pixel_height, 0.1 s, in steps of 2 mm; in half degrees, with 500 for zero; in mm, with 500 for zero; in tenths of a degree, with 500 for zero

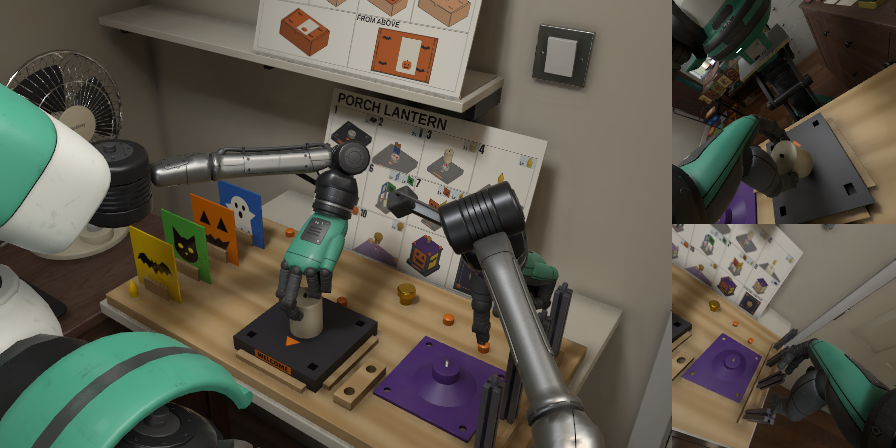R 187 511 621, -1 100 0, 64 1 77, 40, tips 15 19 124, 24 74 125, 6 74 125, -10 40 66, -22 39 60. L -48 622 809, 1 100 -1, 51 0 86, 44, tips 15 -18 124, 24 -77 126, 7 -78 125, -10 -43 56, -22 -42 50. Base. Camera 1556, 0 52 86, 100 0 0

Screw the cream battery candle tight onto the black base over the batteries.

R494321522500500500499t500500500i500500500m500500500r500500500l500500500 L305299467501536501485t499484497i499510499m500510497r500500500l500500500 B500500500
